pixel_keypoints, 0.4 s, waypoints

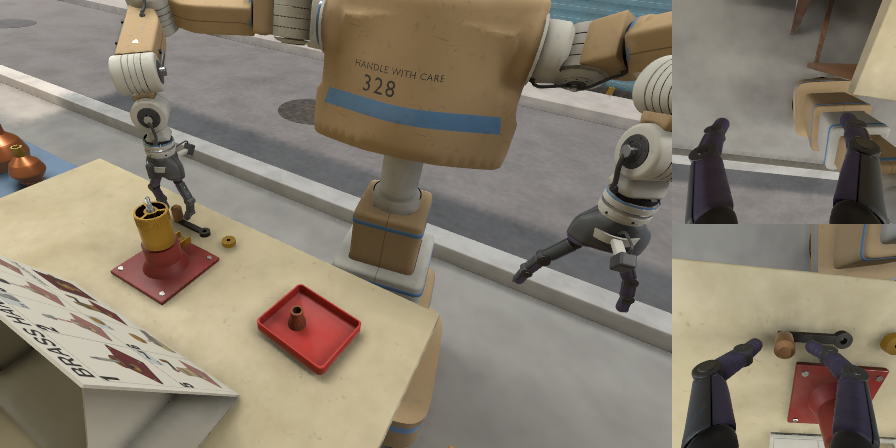R -373 -33 872, -6 79 61, 88 33 -34, 51, tips 0 -34 146, 0 33 147. L 365 102 580, -6 79 61, -94 -25 23, 126, tips 0 75 146, 0 -74 147. Base. Camera 1368, 6 -79 -61

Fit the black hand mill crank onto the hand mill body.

R329410501331472498349484503t500507500i500492500 L771507500 B500500500
